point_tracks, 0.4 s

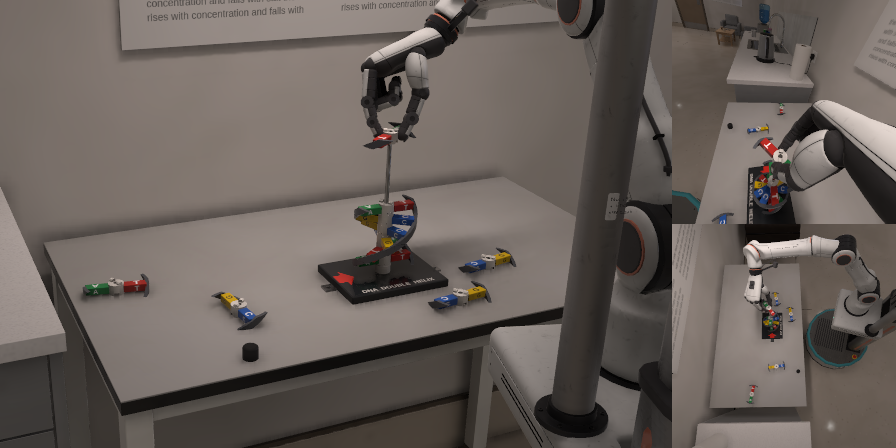R 95 -167 1716, -6 100 -3, -100 -6 2, 9, tips 22 44 176, 23 86 178, 9 64 89, -14 60 80, -31 60 72. Camera 794, 3 -92 -38
0: (393.1, 61.2, 1.719)
1: (397.1, 129.1, 1.715)
2: (380.5, 128.0, 1.716)
3: (0.022, 0.044, 0.176)
4: (0.023, 0.086, 0.178)
5: (0.009, 0.064, 0.089)
6: (-0.014, 0.060, 0.080)
7: (-0.031, 0.060, 0.072)

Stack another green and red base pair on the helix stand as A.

0: (392.8, 64.3, 1.721)
1: (394.2, 132.0, 1.717)
2: (382.9, 131.3, 1.717)
3: (0.024, 0.059, 0.172)
4: (0.025, 0.071, 0.174)
6: (-0.014, 0.061, 0.080)
